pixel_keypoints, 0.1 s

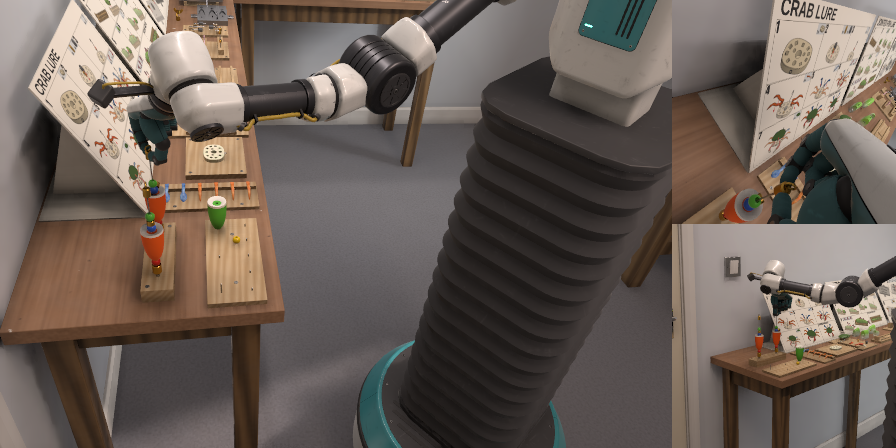R -294 -104 898, -10 78 62, -61 -54 58, 1, tips 18 35 106, 19 56 108, 7 45 63, -10 42 56, -22 42 51. Base. Camera 691, 10 -78 -62

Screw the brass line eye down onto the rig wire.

R309299499319406501317398500t501506497i501494497m500500500r500500500l500500500 B500500500
